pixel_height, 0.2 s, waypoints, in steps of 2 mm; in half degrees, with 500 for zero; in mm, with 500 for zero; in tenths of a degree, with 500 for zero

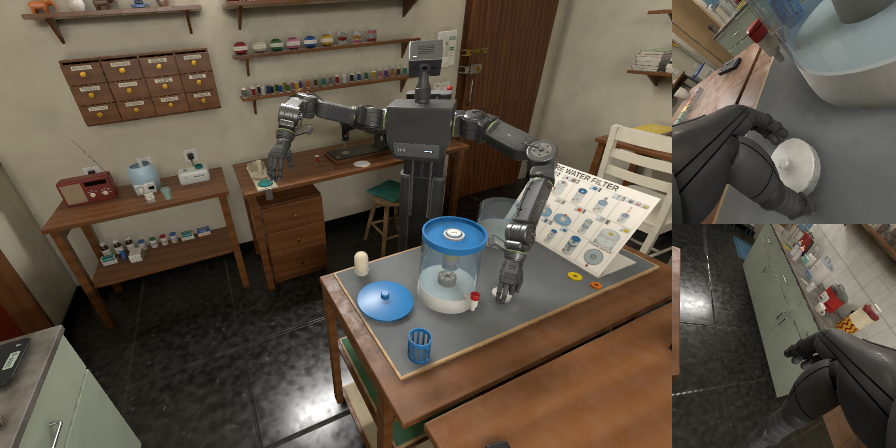R -207 437 1086, -1 100 -1, -39 -1 -92, 81, tips 13 -10 103, 18 89 104, 3 90 105, -11 90 102, -24 88 86. L 486 786 812, 0 100 0, 49 0 87, 69, tips 12 1 104, 20 -80 106, 6 -80 105, -9 -34 55, -18 -32 50. Base. Camera 1570, -3 52 86, 100 7 0

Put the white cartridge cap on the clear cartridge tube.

R284173566501500499500 L500292392501501501493t500494500i500502499m500504500r501500500l500500500
